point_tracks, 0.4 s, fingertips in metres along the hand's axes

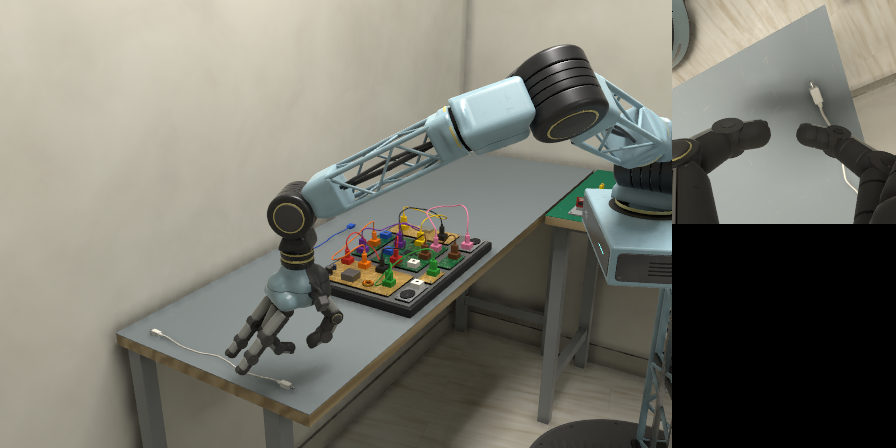R -65 231 1286, 1 92 38, -90 18 -41, 23, tips 0 -25 158, 30 125 157, 0 22 160, -30 124 158. Base. Camera 739, -3 -93 -36
0: (297.7, 289.8, 1.241)
1: (310.5, 343.8, 1.295)
2: (289.3, 349.7, 1.278)
3 thumb: (0.000, -0.025, 0.158)
4 index: (0.030, 0.125, 0.157)
5 middle: (0.000, 0.022, 0.160)
6 ring: (-0.030, 0.124, 0.158)
base: (0.000, 0.000, 0.000)

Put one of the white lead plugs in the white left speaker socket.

0: (281.2, 315.6, 1.224)
1: (292.2, 368.7, 1.281)
2: (275.4, 378.8, 1.251)
3 thumb: (0.000, -0.024, 0.158)
4 index: (0.030, 0.126, 0.157)
6 ring: (-0.030, 0.125, 0.157)
